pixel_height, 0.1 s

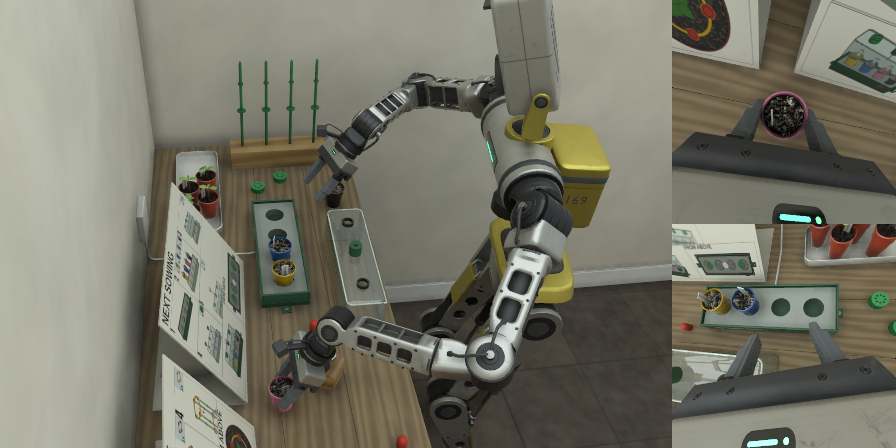R 3 1073 1374, -59 77 -26, -40 0 92, 68. L -44 1180 841, -48 88 -8, -17 0 99, 55. Base. Camera 1231, 4 65 76, 100 -5 0

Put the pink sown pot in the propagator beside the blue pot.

R314185158500503500500 L282386058500500500490
